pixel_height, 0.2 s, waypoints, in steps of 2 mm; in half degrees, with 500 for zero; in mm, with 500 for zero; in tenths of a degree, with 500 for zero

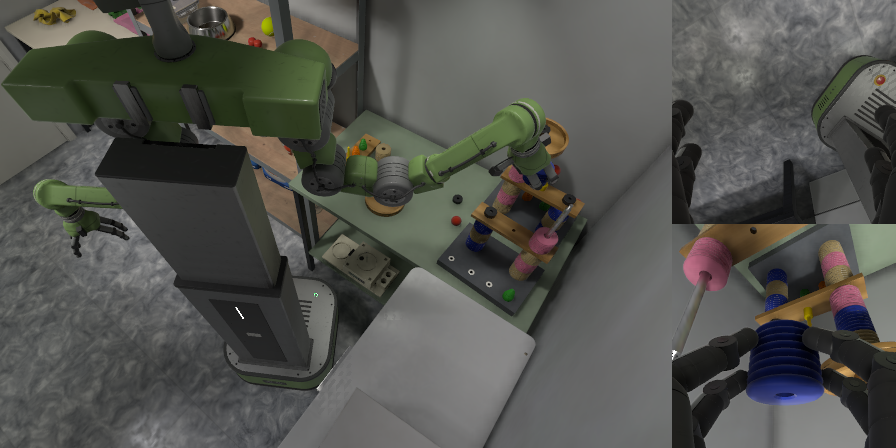R 464 790 649, 48 85 19, -37 0 93, 31, tips 19 -26 144, 18 21 144, -18 35 146, -18 -35 146. L -791 1100 657, 0 100 0, 91 0 40, 126, tips 18 74 147, 18 -74 147, -18 -74 147, -18 74 147. Base. Camera 1942, -3 84 54, 100 3 0

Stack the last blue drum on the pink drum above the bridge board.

R552180588499505500501t500500500i500499500m500486497r500514497 L100240421500500500500
